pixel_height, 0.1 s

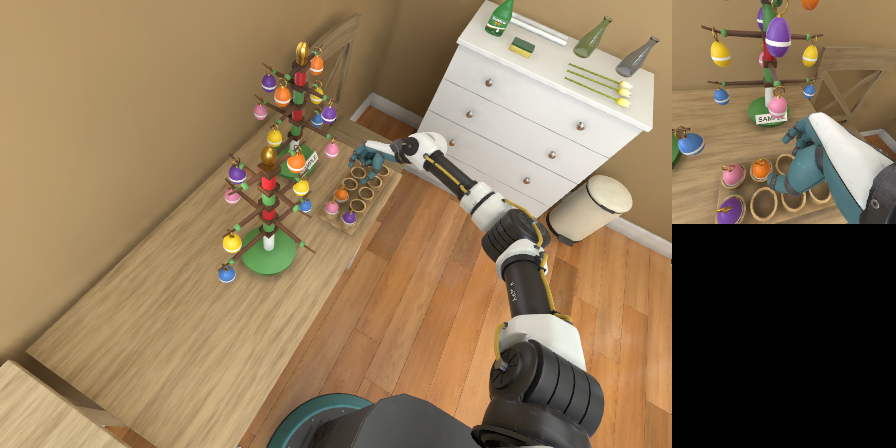R 192 777 666, -43 87 -25, -50 0 87, 34, tips 15 13 125, 15 81 126, 6 43 74, -10 40 66, -22 39 59. Base. Camera 904, 14 84 52, 99 -16 0

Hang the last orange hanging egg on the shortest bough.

R357171130500500500499t500500500m500500500r500500500l500500500 B499501500
